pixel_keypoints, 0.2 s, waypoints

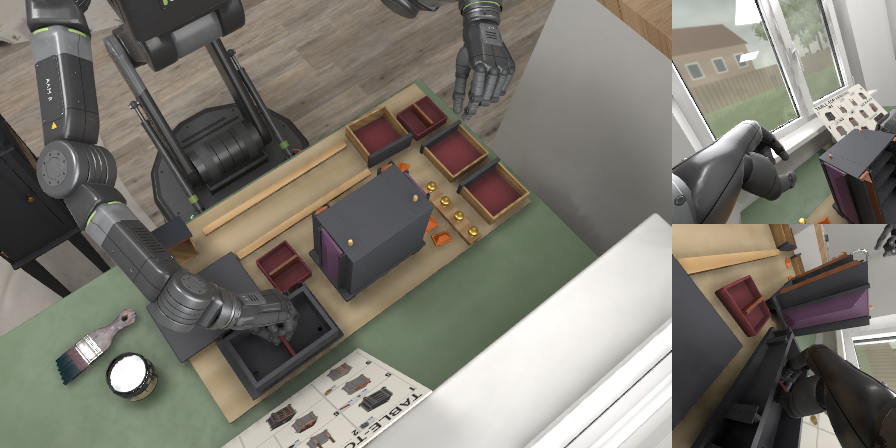R -99 197 1058, 29 73 62, 80 -54 27, 0, tips 16 38 124, 24 53 125, 8 54 125, -10 41 57, -20 39 53. L 208 -187 978, -21 86 47, -25 -52 82, 9, tips 15 -30 124, 15 -64 125, 6 -44 74, -10 -40 66, -22 -39 59. Base. Camera 1887, 1 -43 -90

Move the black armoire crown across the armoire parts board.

R419597499438670498449658500t503526488i496487494m498488493r500500500l501500501 L649219500t500500500i500500500m500500500r500500499l500500499 B500500500
